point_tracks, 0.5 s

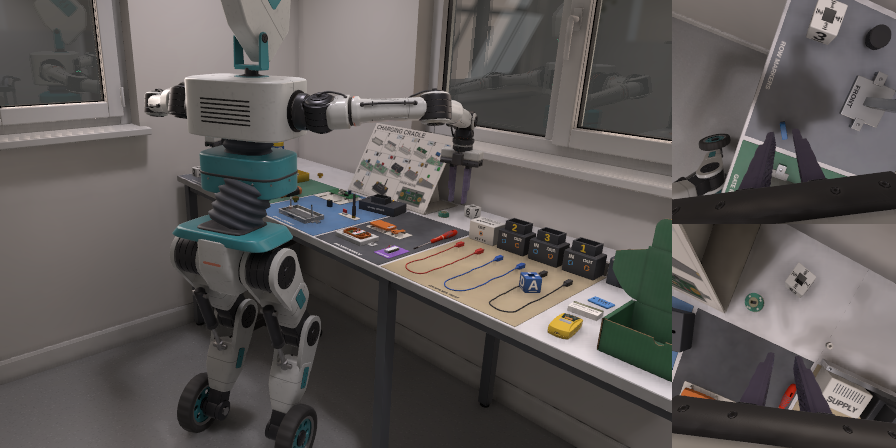R 405 -85 1851, -3 95 32, 84 20 -51, 32. L -486 -217 2329, -2 94 33, 36 -30 89, 28. Base. Camera 614, 2 -95 -32
0: (460.1, 162.3, 1.812)
1: (449.1, 196.2, 1.864)
2: (464.0, 199.0, 1.838)
10: (217.5, 142.7, 2.289)
11: (222.1, 169.9, 2.350)
12: (215.8, 172.4, 2.307)
base: (0.000, 0.000, 0.000)

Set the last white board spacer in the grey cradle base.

0: (489.3, 177.6, 1.792)
1: (478.1, 211.3, 1.848)
2: (492.9, 214.7, 1.816)
10: (217.5, 142.8, 2.290)
11: (222.0, 170.0, 2.350)
12: (215.8, 172.5, 2.307)
